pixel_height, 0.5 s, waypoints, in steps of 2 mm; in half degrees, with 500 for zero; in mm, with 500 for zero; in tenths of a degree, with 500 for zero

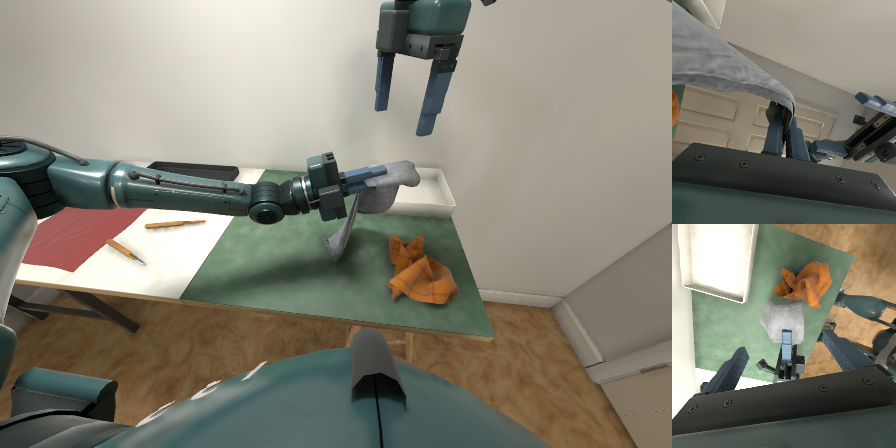R 99 116 361, 0 100 -1, 38 -1 -93, 104. L 78 218 349, 97 -17 17, -19 -98 11, 7. Base. Camera 1175, 0 70 72, 100 0 0

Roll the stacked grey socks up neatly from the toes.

R402118524496504498500 L379175478614492521494 B500500500
